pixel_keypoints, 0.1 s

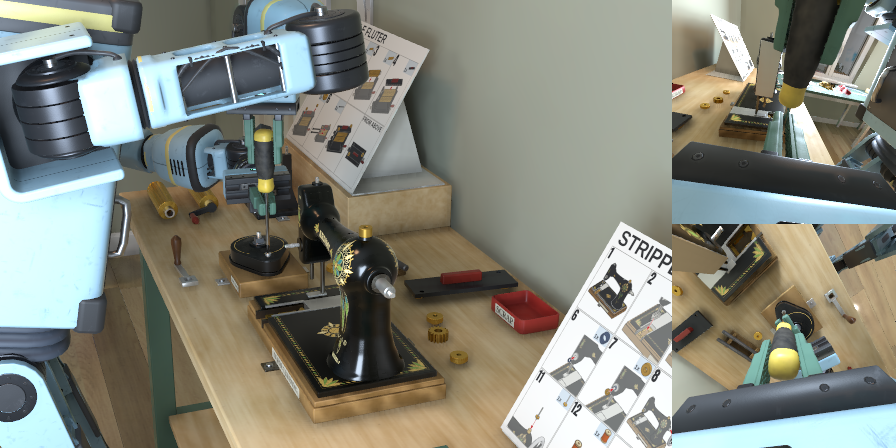R -115 -111 1615, 1 94 35, -100 -3 9, 31. L -114 -28 1646, 24 41 -88, -97 9 -22, 6. Base. Camera 696, 0 -94 -35

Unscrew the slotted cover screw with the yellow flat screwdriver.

R426289500448397503408398497 L418433500421474500439472500 B500500500
